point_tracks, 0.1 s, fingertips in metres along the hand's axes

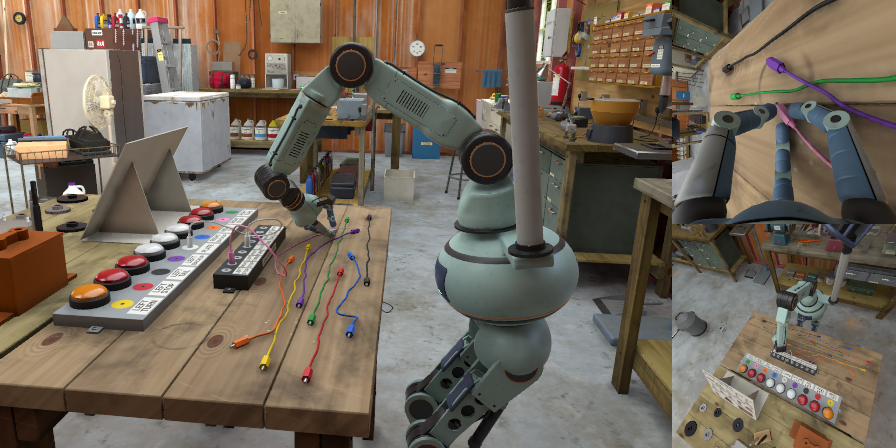R -20 14 1605, 56 48 67, -49 85 -20, 17, tips 0 -18 147, 15 6 146, -15 6 146. Base. Camera 464, 1 -96 -27
0: (302.1, 206.8, 1.524)
1: (331.0, 222.5, 1.608)
2: (324.5, 233.8, 1.601)
3 thumb: (0.000, -0.018, 0.147)
4 index: (0.015, 0.006, 0.146)
5 middle: (-0.015, 0.006, 0.146)
base: (0.000, 0.000, 0.000)

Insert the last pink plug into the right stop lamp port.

0: (302.5, 208.6, 1.526)
1: (329.8, 226.8, 1.609)
2: (326.3, 232.8, 1.605)
3 thumb: (0.000, -0.005, 0.140)
4 index: (-0.001, -0.001, 0.137)
5 middle: (0.001, 0.000, 0.137)
